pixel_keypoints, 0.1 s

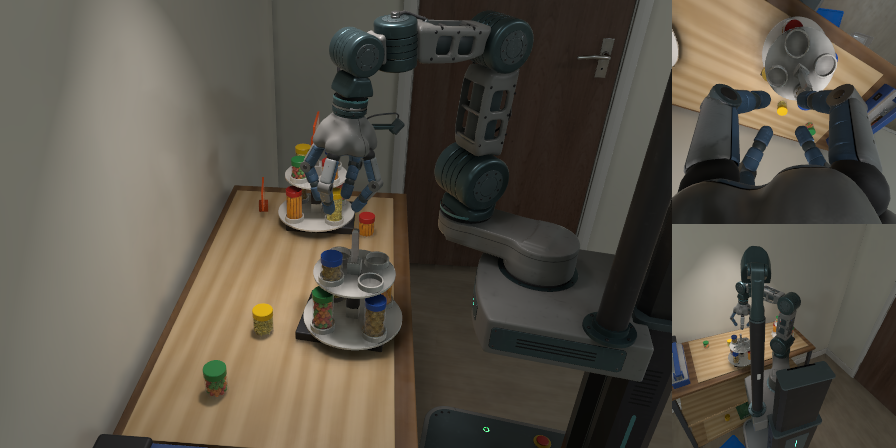R 4 -48 1094, -11 88 46, -41 38 -83, 55, tips 0 -37 157, 36 0 157, 0 37 157, -37 0 157. Base. Camera 806, 2 -86 -51

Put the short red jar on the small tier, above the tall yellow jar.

R517357544517438539500455548t500500500i501500500m500500500r499500500 B500500500
